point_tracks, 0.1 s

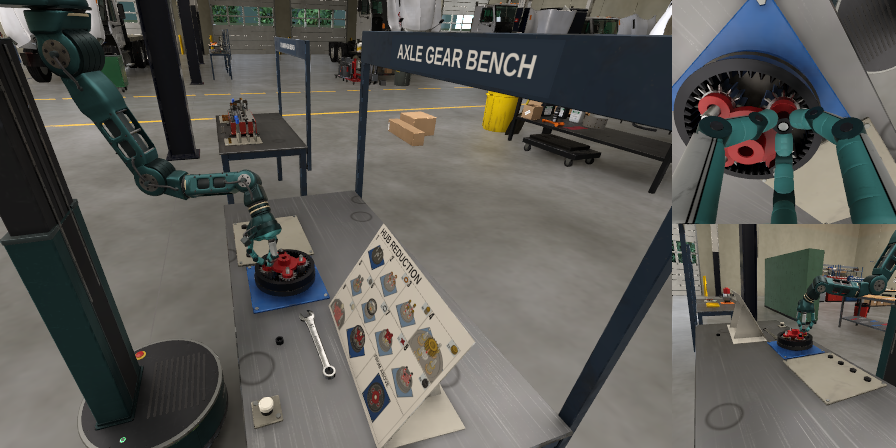R -211 109 1061, -2 87 49, -63 -39 67, 14, tips 0 -16 151, 13 8 152, -13 7 152. Base. Camera 708, 2 -87 -49
0: (262.7, 224.7, 1.002)
1: (268.9, 261.4, 1.050)
2: (263.3, 256.2, 1.072)
3: (0.000, -0.016, 0.151)
4: (0.013, 0.008, 0.152)
5: (-0.013, 0.007, 0.152)
base: (0.000, 0.000, 0.000)

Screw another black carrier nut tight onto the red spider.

0: (262.1, 224.4, 1.001)
1: (265.8, 260.4, 1.052)
2: (265.8, 256.7, 1.069)
3: (0.000, 0.003, 0.140)
4: (-0.011, -0.006, 0.135)
5: (0.011, -0.007, 0.135)
